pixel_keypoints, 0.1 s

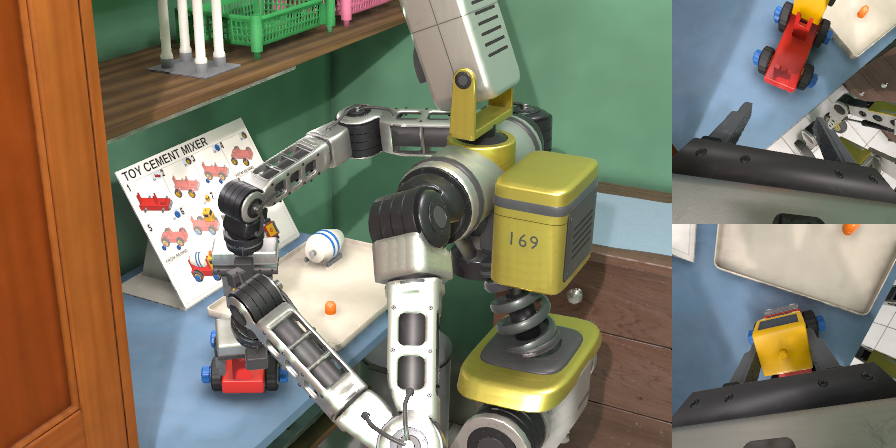R -154 135 1779, 2 83 56, 100 -1 -1, 57. L -129 216 1553, -9 53 85, 99 -7 15, 86. Base. Camera 913, -1 -92 -38

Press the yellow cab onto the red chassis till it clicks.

R409539502395621502432620502 L418656500 B500500500
